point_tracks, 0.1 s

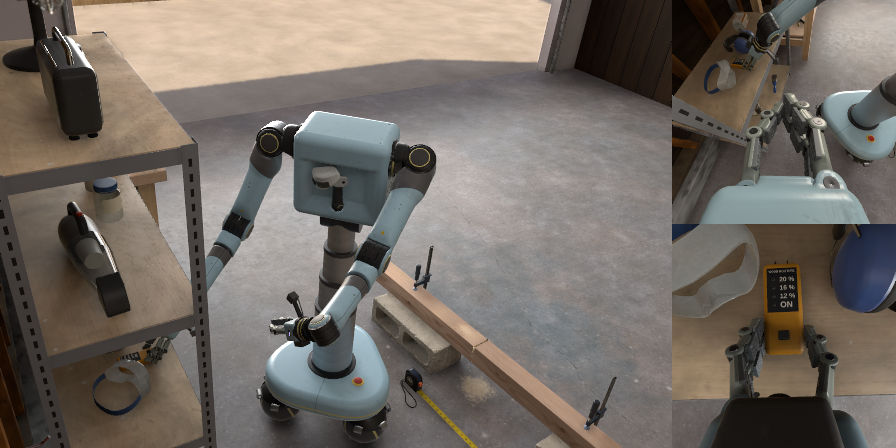R -619 429 2082, -61 78 12, -49 -49 72, 51. L -180 298 1819, -65 9 76, 73 -22 65, 0. Camera 2093, 6 -84 -53
0: (168.5, 325.3, 2.067)
1: (150.5, 359.9, 2.057)
2: (144.7, 346.2, 2.108)
10: (297.9, 327.9, 1.728)
11: (275.5, 325.3, 1.825)
12: (270.0, 327.5, 1.812)

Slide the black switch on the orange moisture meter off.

0: (168.7, 325.0, 2.068)
1: (150.2, 358.7, 2.060)
2: (145.2, 346.8, 2.104)
10: (297.8, 328.1, 1.728)
11: (275.4, 325.4, 1.825)
12: (269.9, 327.7, 1.812)
